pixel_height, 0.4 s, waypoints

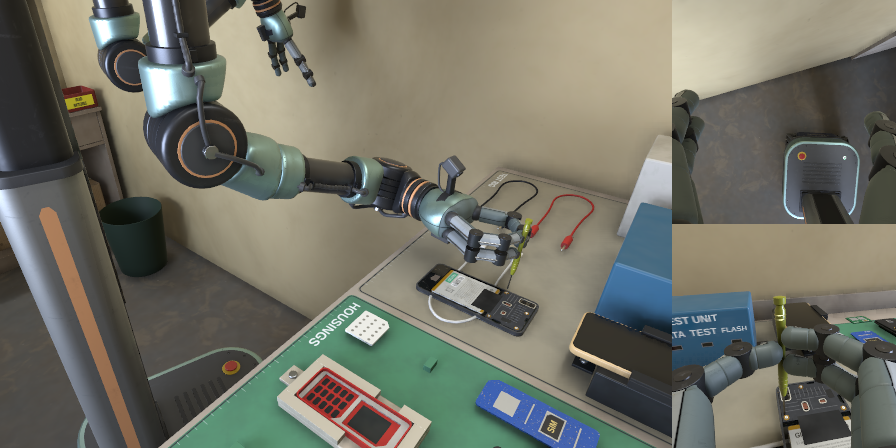R 237 313 471, 66 1 -75, -75 -2 -66, 0, tips 0 -10 130, 12 6 131, -12 6 131. L -96 239 1099, 31 93 20, 54 0 -84, 126, tips 0 75 145, 12 -74 147, -12 -74 147. Base. Camera 398, 0 51 86, 100 0 0

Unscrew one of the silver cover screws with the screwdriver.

R521246086500511500500t500516491i500482485m500480482 L294073161500500500500 B500500500
